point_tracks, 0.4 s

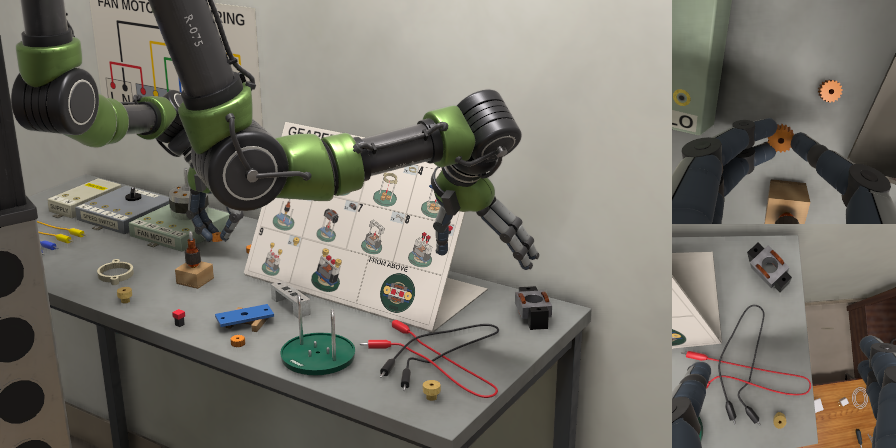R 219 40 1604, 33 79 52, 79 8 -61, 126, tips 0 -75 146, 12 74 147, -12 74 147. L -222 15 2032, 7 90 42, 90 13 -43, 12, tips 0 14 145, 12 -15 147, -12 -14 146. Base. Camera 855, -4 -92 -39
0: (461.0, 184.7, 1.542)
1: (441.0, 245.5, 1.649)
2: (526.8, 254.4, 1.560)
3: (0.000, -0.075, 0.146)
4: (0.012, 0.074, 0.147)
5: (-0.012, 0.074, 0.147)
10: (209.2, 172.3, 1.981)
11: (224.1, 232.3, 2.025)
12: (209.8, 230.1, 2.039)
13: (0.000, 0.014, 0.145)
14: (0.012, -0.015, 0.147)
15: (-0.012, -0.014, 0.146)
base: (0.000, 0.000, 0.000)

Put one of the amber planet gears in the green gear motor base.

0: (461.0, 184.9, 1.541)
1: (441.0, 245.6, 1.649)
2: (526.8, 254.6, 1.559)
10: (214.8, 152.4, 1.869)
11: (232.5, 214.6, 1.917)
12: (227.1, 211.3, 1.933)
13: (0.000, 0.006, 0.142)
14: (0.012, -0.007, 0.144)
15: (-0.012, -0.008, 0.144)
